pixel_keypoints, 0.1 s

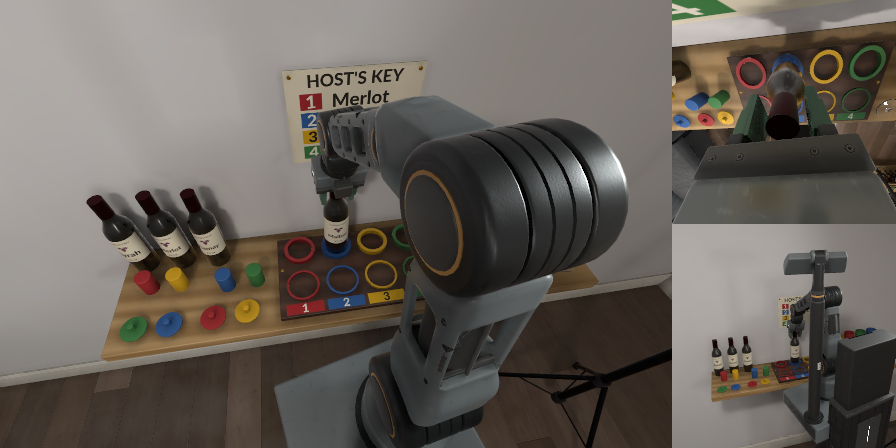R 0 -67 666, -6 42 91, 97 -19 15, 48. Base. Camera 686, 0 -64 -77

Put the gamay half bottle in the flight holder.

R503396492 B500500500
